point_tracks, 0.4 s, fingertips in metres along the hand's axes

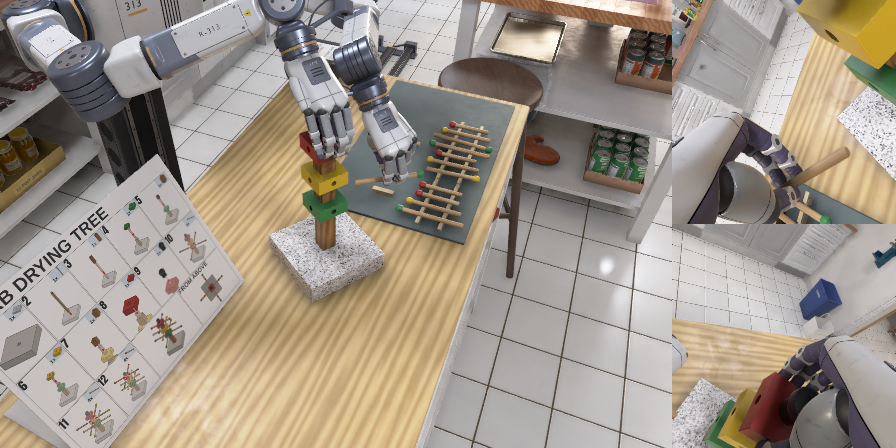R -12 -143 983, 0 71 70, 55 59 -59, 58, tips 15 9 124, 21 82 125, 4 81 125, -13 80 122, -27 88 110. L 101 -93 1143, 15 65 75, -45 -63 63, 3, tips 14 -38 124, 25 -55 125, 5 -57 124, -10 -43 56, -22 -42 51. Base. Camera 882, 1 -71 -70
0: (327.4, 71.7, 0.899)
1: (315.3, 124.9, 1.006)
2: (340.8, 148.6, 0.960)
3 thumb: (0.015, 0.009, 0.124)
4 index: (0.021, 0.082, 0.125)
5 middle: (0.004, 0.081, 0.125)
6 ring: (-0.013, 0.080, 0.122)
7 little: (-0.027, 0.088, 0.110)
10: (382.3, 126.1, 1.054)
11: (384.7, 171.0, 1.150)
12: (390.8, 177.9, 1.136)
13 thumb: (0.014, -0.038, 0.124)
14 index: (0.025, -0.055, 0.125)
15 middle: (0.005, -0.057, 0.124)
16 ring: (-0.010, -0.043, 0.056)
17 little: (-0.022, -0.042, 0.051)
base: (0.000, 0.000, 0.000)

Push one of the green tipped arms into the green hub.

0: (327.3, 73.7, 0.901)
1: (318.2, 129.4, 1.003)
2: (337.4, 147.4, 0.968)
3 thumb: (0.017, 0.046, 0.116)
4 index: (0.021, 0.064, 0.122)
5 middle: (0.005, 0.073, 0.123)
6 ring: (-0.012, 0.076, 0.121)
7 little: (-0.027, 0.089, 0.110)
10: (371.1, 128.2, 1.033)
11: (373.9, 173.8, 1.130)
12: (380.1, 179.6, 1.118)
13 thumb: (0.020, -0.062, 0.114)
14 index: (0.021, -0.041, 0.119)
15 middle: (0.006, -0.048, 0.120)
